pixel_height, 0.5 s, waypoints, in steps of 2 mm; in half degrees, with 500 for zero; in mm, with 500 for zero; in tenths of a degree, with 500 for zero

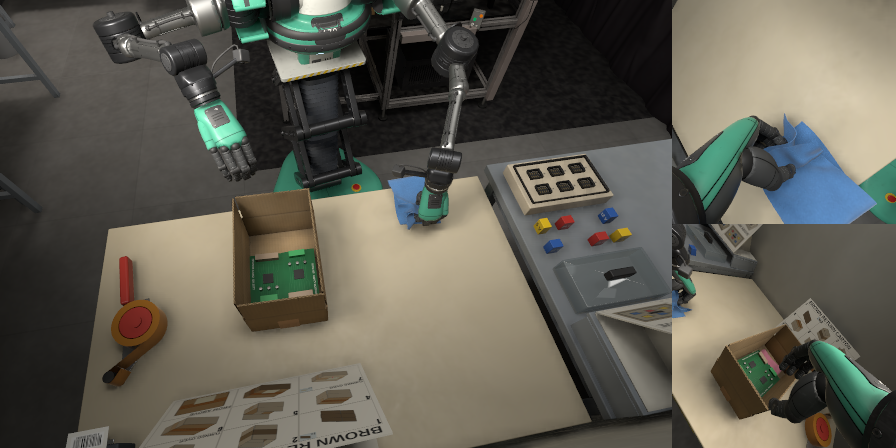R -196 616 516, 5 100 -8, 56 -10 -82, 45, tips 15 17 125, 21 77 125, 4 77 126, -12 77 121, -28 79 110. L 235 881 576, -1 85 53, -3 -53 85, 14, tips 15 -32 124, 21 -61 125, 4 -62 126, -12 -62 122, -27 -62 109. Base. Camera 1711, 0 86 51, 100 0 0

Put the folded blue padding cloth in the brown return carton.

R242162547500500500499t500500500i500500500m500499500r500500500l500499500 L418208415500500500514t500506500i500493500m500493500r500493500l500491500 B500500500
